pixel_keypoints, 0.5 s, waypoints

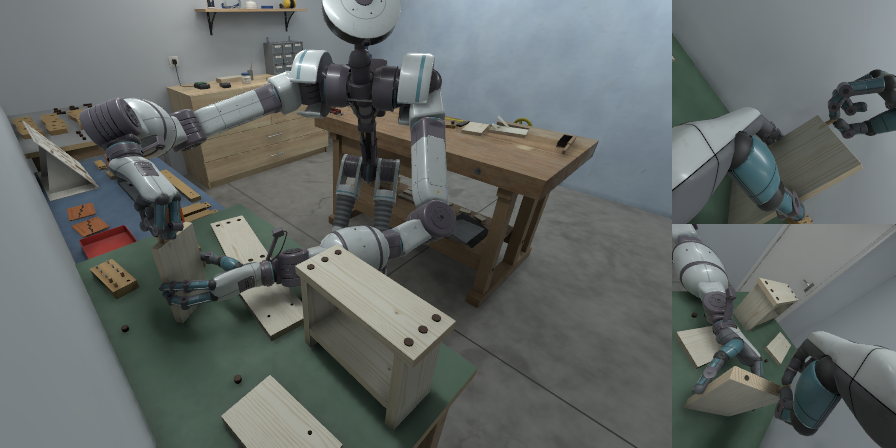R -371 31 722, -11 95 28, 83 24 -50, 0, tips 24 45 133, 28 69 135, 9 54 85. L -348 112 813, -96 -17 24, 29 -51 81, 106, tips 21 2 154, 29 -126 155, 5 -124 155. Base. Camera 646, 0 -85 -53

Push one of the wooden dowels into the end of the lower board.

R321436500320519502327523498t500494500i499508500m500500504 L397584500367548493337591508t503456499i500524504m501518500 B500500500
